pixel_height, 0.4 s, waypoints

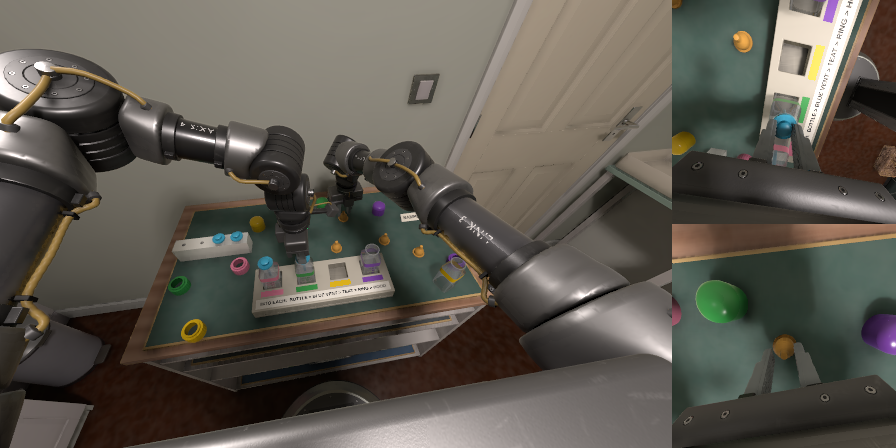R 28 589 588, -3 99 10, 96 0 29, 28. L -88 482 325, 0 100 0, 13 0 -99, 22. Base. Camera 638, 0 75 67, 100 0 0

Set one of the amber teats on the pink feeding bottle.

R343211048499500499479 L301254156499500499512 B500500501
